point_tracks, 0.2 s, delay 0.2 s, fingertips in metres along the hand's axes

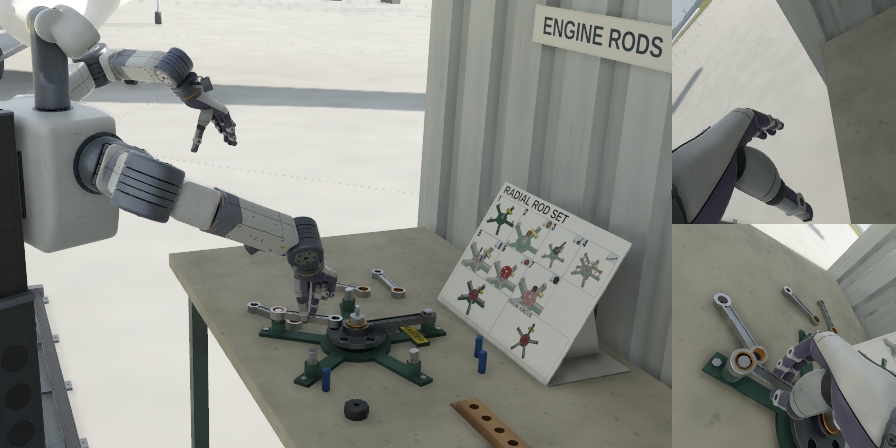R -58 178 1788, -3 94 35, 23 -33 91, 11, tips 15 33 124, 24 59 126, 6 60 126, -10 43 56, -22 42 51. L -299 -195 2206, -3 95 32, -70 20 -68, 96, tips 15 12 123, 21 -106 124, 4 -106 125, -13 -107 122, -28 -104 102. Base. Camera 796, 3 -95 -32
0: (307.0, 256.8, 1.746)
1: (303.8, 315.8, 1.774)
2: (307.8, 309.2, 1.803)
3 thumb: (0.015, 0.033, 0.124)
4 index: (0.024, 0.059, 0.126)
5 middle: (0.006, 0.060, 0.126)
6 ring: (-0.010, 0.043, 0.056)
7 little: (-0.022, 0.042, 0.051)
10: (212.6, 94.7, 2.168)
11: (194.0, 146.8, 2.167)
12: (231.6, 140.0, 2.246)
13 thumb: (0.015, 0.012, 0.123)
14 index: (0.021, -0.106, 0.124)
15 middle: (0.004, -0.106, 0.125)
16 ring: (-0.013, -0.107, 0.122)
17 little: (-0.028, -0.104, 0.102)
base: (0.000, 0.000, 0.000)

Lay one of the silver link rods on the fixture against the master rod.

0: (306.9, 260.3, 1.748)
1: (303.9, 319.0, 1.777)
2: (307.6, 312.9, 1.803)
4 index: (0.024, 0.060, 0.126)
5 middle: (0.006, 0.060, 0.125)
6 ring: (-0.011, 0.044, 0.055)
7 little: (-0.021, 0.041, 0.052)
10: (212.3, 94.6, 2.168)
11: (193.7, 146.7, 2.167)
12: (231.3, 139.9, 2.246)
